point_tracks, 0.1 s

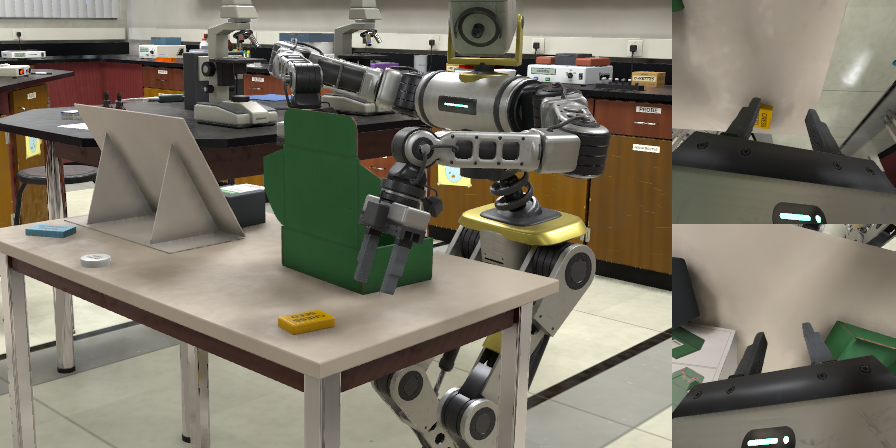R -63 -88 1893, -1 98 21, 93 9 -36, 50. L 59 84 1391, -29 96 4, 51 19 -84, 63. Base. Camera 454, 1 -98 -22
0: (304.9, 122.1, 1.868)
1: (289.0, 179.1, 1.906)
2: (320.4, 181.5, 1.881)
10: (397.4, 202.9, 1.386)
11: (389.7, 285.6, 1.356)
12: (359.4, 272.2, 1.426)
base: (0.000, 0.000, 0.000)

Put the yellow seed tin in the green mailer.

0: (304.7, 122.7, 1.868)
1: (289.0, 179.7, 1.906)
2: (320.3, 182.2, 1.881)
10: (363.1, 209.3, 1.380)
11: (354.0, 292.3, 1.349)
12: (325.3, 278.7, 1.419)
